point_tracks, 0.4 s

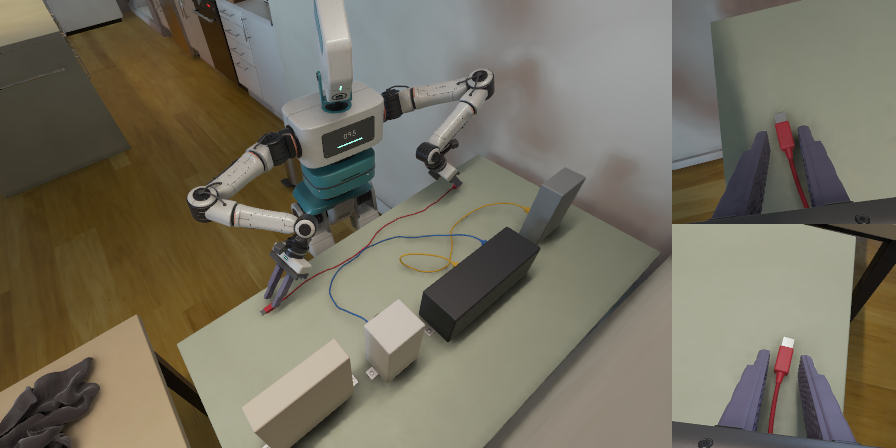R -194 229 1067, -43 86 28, -68 -51 53, 31. L 461 -168 1359, 60 26 75, 50 61 -61, 31. Base. Camera 964, -8 -67 -74
0: (286.6, 265.5, 1.034)
1: (276.3, 303.3, 1.053)
2: (266.6, 293.0, 1.080)
10: (442.0, 168.2, 1.269)
11: (458.2, 183.4, 1.344)
12: (448.9, 176.4, 1.375)
base: (0.000, 0.000, 0.000)

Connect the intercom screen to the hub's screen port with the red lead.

0: (284.3, 271.4, 1.040)
1: (274.0, 308.9, 1.059)
2: (264.4, 298.5, 1.086)
10: (444.0, 170.4, 1.285)
11: (459.8, 185.2, 1.360)
12: (450.5, 178.4, 1.391)
